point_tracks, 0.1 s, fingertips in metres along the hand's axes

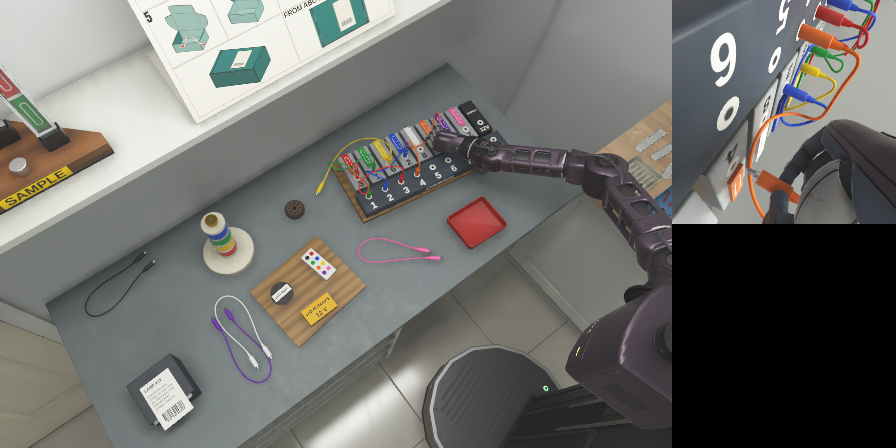R 288 -265 1412, -18 -66 73, -98 19 -7, 0, tips 15 30 90, 15 47 92, 5 37 53, -8 36 47, -18 35 43. Base. Camera 1261, -2 -42 -91
0: (449.5, 154.3, 1.325)
1: (438.5, 130.1, 1.413)
2: (431.7, 131.3, 1.411)
3 thumb: (0.015, 0.030, 0.090)
4 index: (0.015, 0.047, 0.092)
5 middle: (0.005, 0.037, 0.053)
6 ring: (-0.008, 0.036, 0.047)
7 little: (-0.018, 0.035, 0.043)
base: (0.000, 0.000, 0.000)

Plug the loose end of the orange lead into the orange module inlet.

0: (449.6, 154.6, 1.329)
1: (438.6, 130.5, 1.417)
2: (431.8, 131.7, 1.415)
3 thumb: (0.019, 0.053, 0.073)
4 index: (0.021, 0.024, 0.072)
6 ring: (-0.009, 0.036, 0.047)
